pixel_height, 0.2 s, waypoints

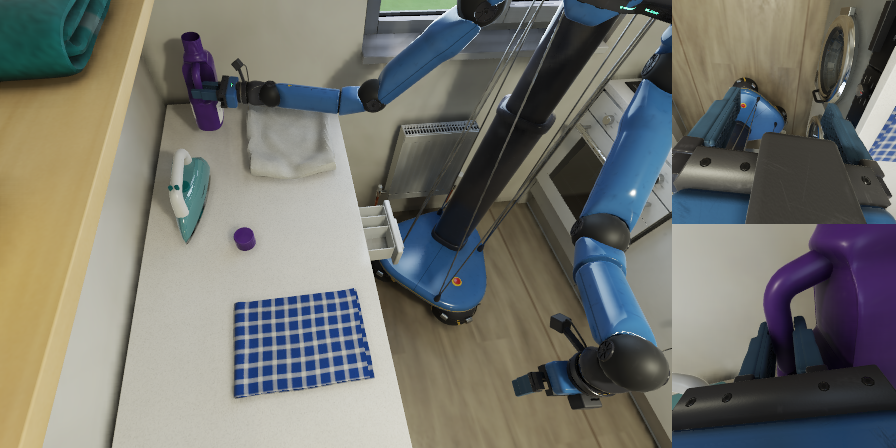R -392 704 926, -100 -5 -4, -4 0 100, 24. L 440 722 101, 0 100 0, -100 0 -2, 94. Camera 907, 4 84 54, 100 -5 0

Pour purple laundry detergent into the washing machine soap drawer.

R199091212502502504478 L545387185500500500500
